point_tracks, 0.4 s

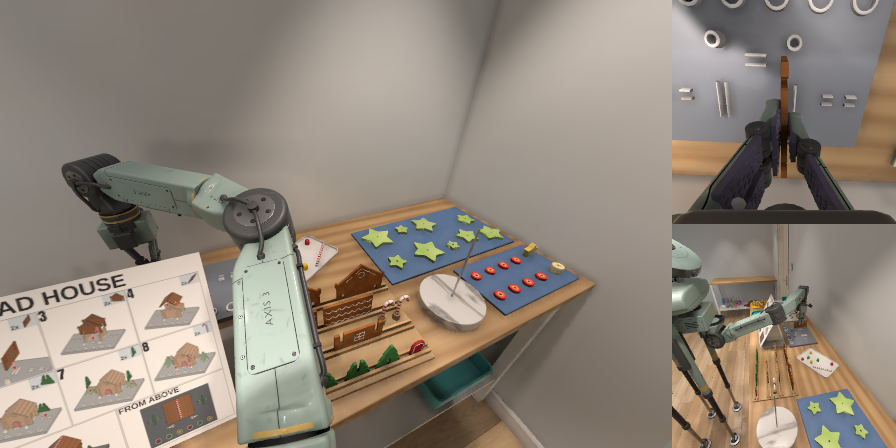R -452 112 579, 1 84 55, -91 24 -35, 6. Base. Head -24 33. Camera 1367, 0 -83 -55
0: (129.5, 228.4, 0.513)
1: (159.4, 266.6, 0.583)
2: (147.2, 269.8, 0.574)
base: (0.000, 0.000, 0.000)
head: (-0.418, 0.584)

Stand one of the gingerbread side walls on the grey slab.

0: (128.7, 232.0, 0.520)
1: (158.4, 269.2, 0.590)
2: (145.8, 272.2, 0.582)
